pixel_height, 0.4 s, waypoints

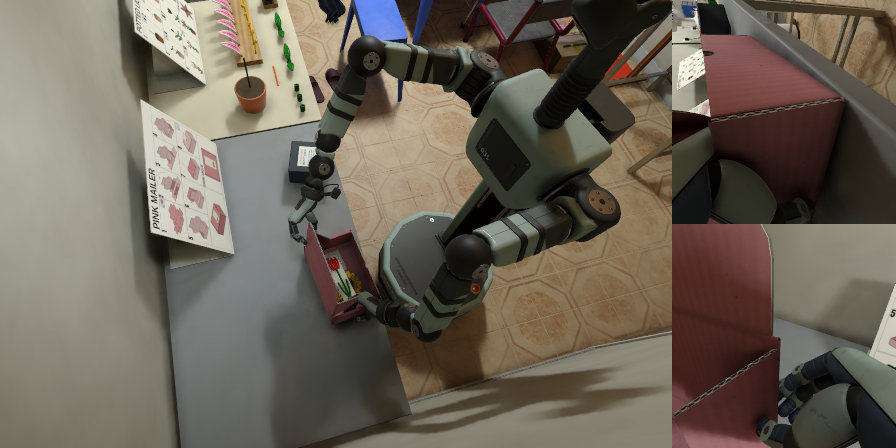R -37 1013 406, 28 72 -64, -91 -1 -41, 12, tips 12 25 103, 18 50 104, 2 50 104, -10 51 102. L 96 1137 230, -57 77 -29, 43 -3 -90, 12, tips 13 -22 103, 17 -47 105, 3 -47 105, -11 -47 103. Base. Camera 1161, 4 91 41, 100 -4 0

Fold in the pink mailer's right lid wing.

R301217190512501505538t501480502i500522501m501521501r500519500 L357309053505497498519t500507502i500489501m500489500r501490499 B500500500
